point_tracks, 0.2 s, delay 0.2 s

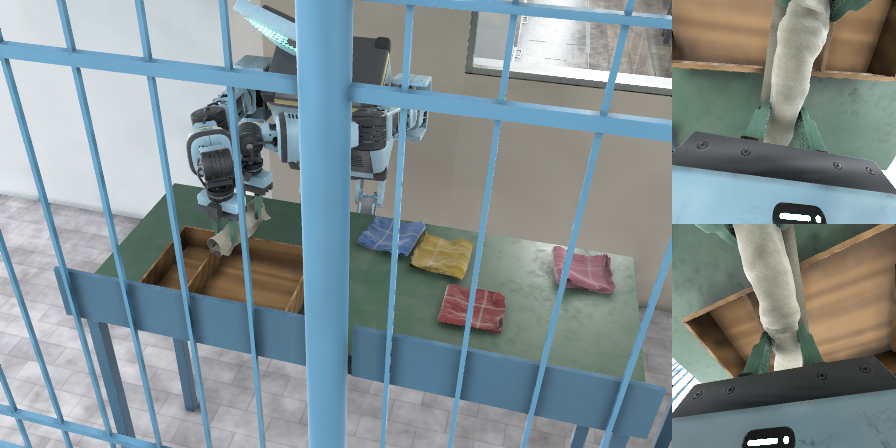R -276 27 1786, 1 80 60, 90 25 -35, 35. L -227 -32 1873, -5 86 50, -90 -25 35, 36. Base. Camera 1170, 0 -82 -58
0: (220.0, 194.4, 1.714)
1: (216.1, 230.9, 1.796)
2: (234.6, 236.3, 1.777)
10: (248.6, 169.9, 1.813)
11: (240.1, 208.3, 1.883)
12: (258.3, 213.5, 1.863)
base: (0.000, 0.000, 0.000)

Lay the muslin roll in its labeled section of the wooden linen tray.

0: (220.5, 194.4, 1.714)
1: (218.2, 231.1, 1.795)
2: (233.5, 235.6, 1.779)
10: (248.9, 169.9, 1.813)
11: (241.7, 208.8, 1.880)
12: (257.0, 213.2, 1.864)
base: (0.001, -0.005, 0.005)
